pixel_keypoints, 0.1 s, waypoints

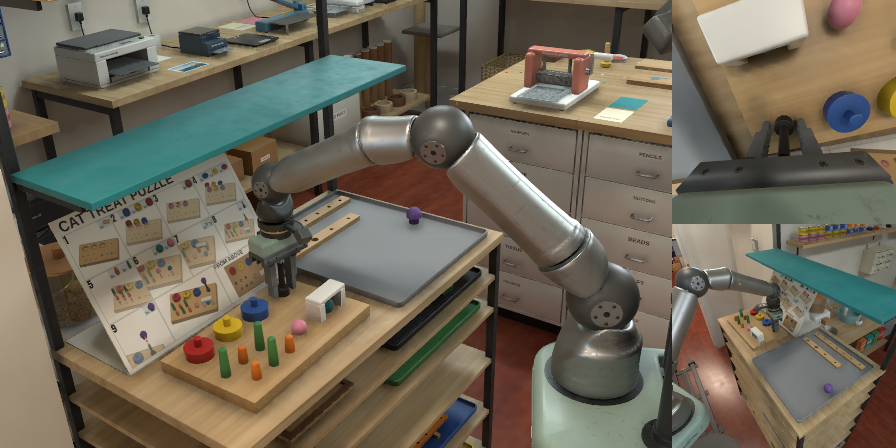R -106 123 1539, 5 89 44, -71 35 -62, 36. Base. Camera 832, -5 -89 -44

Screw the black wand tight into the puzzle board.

R440511500449589493442595507 B500500500
